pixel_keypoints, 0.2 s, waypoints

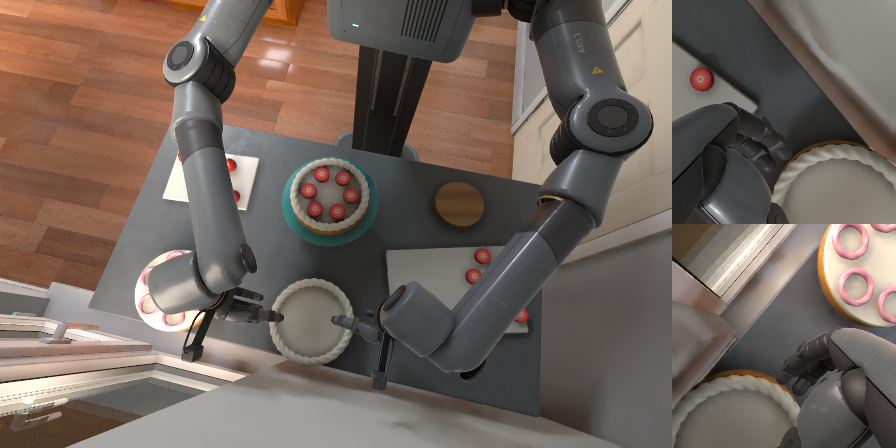R -137 175 647, 73 35 59, -66 12 74, 63, tips 17 7 123, 27 86 125, 6 87 125, -16 87 121. L 33 191 635, -70 8 71, -67 -40 -62, 65, tips 17 -6 123, 27 -87 125, 6 -87 125, -16 -87 121. Base. Camera 1614, 0 -33 -95

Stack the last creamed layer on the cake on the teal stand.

R369616505440638501418632508t500500500i500500500m500500500r500500500 L572672515503653509529663508t500500500i500500500m500501500r500500500
